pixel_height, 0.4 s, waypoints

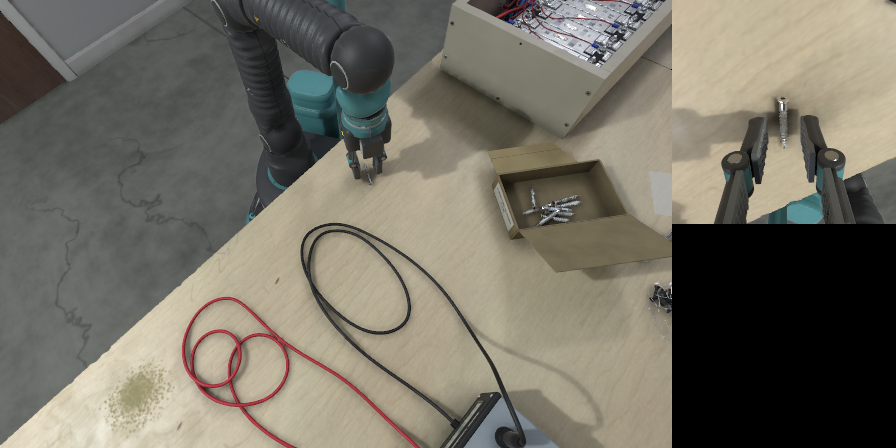R 2 565 385, 0 100 0, -97 0 -22, 26. Camera 592, -9 90 43, 100 10 0

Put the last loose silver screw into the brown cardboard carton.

R366170016
